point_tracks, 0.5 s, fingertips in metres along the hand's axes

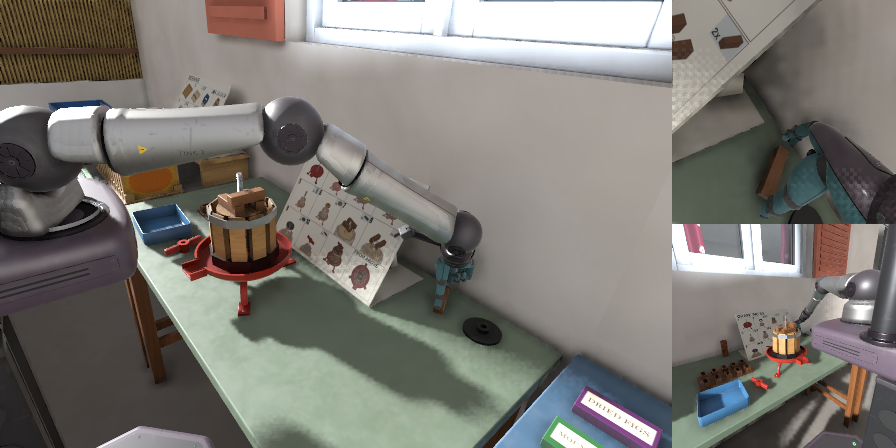R 245 150 892, -5 89 46, 40 -40 82, 94, tips 15 -8 124, 24 101 125, 6 101 126, -10 41 66, -21 39 59. Base. Camera 569, 5 -89 -46
0: (451.2, 243.3, 0.838)
1: (437.1, 302.7, 0.845)
2: (445.7, 275.8, 0.939)
3 thumb: (0.015, -0.008, 0.124)
4 index: (0.024, 0.101, 0.125)
5 middle: (0.006, 0.101, 0.126)
6 ring: (-0.010, 0.041, 0.066)
7 little: (-0.021, 0.039, 0.059)
base: (0.000, 0.000, 0.000)

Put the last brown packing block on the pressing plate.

0: (449.2, 251.3, 0.848)
1: (436.1, 307.6, 0.863)
2: (443.6, 284.6, 0.942)
3 thumb: (0.015, 0.002, 0.124)
4 index: (0.024, 0.092, 0.125)
5 middle: (0.006, 0.090, 0.125)
7 little: (-0.021, 0.039, 0.060)
